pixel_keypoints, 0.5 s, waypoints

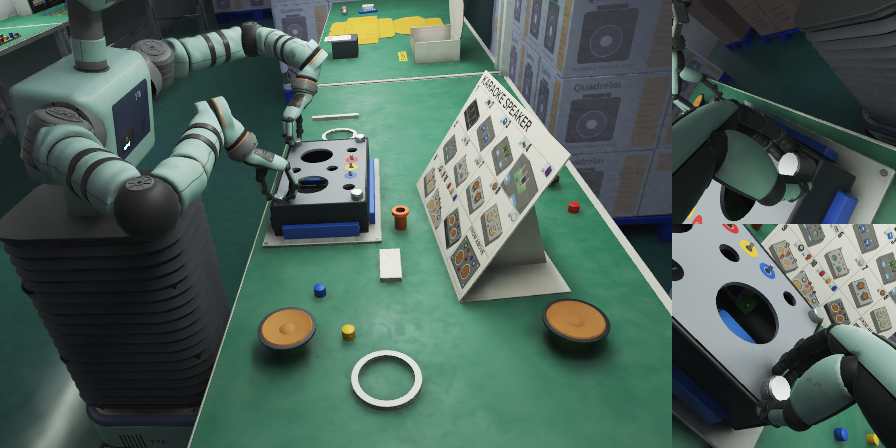R -119 -60 1061, 8 84 54, 100 -5 -7, 27, tips 13 19 104, 18 59 106, 3 60 106. L -102 -212 1293, 9 83 56, 42 -53 73, 26, tips 14 -20 105, 17 -58 105, 3 -60 105. Base. Camera 612, -9 -83 -54

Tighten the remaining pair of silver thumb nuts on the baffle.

R433376499433464480449447517t500498500i500503500m500502499 L453305499453370500466378498t498503500i500496500m500498500 B500500500
